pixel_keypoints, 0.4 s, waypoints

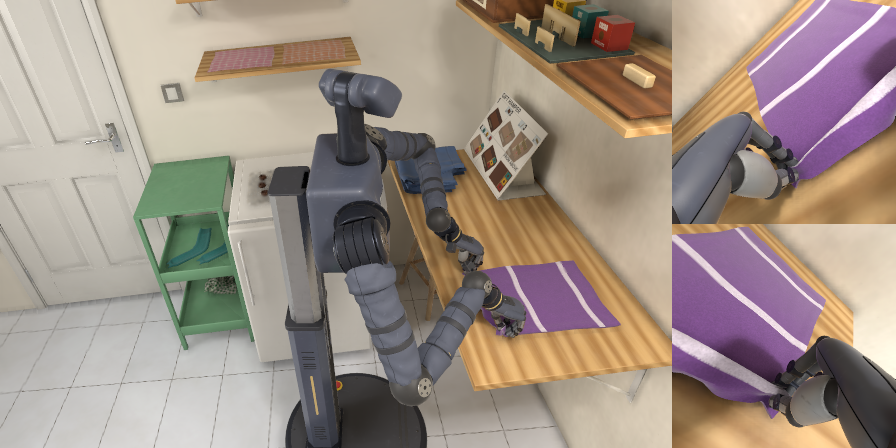R 469 285 1387, 8 80 59, 98 -16 8, 1, tips 16 36 125, 22 52 126, 4 52 126, -12 47 122, -28 49 109. L 422 146 1580, 7 80 59, -100 7 2, 0, tips 17 -39 125, 23 -51 126, 8 -51 126, -12 -47 122, -28 -49 109. Base. Camera 1103, -7 -80 -59

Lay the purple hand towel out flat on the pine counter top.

R670606500655655499675649501t499479500i499523500m500523499r499530500l499531501 L634524500622568501638567500t498518500i499480500m496479500r499473501l499476501 B500500500
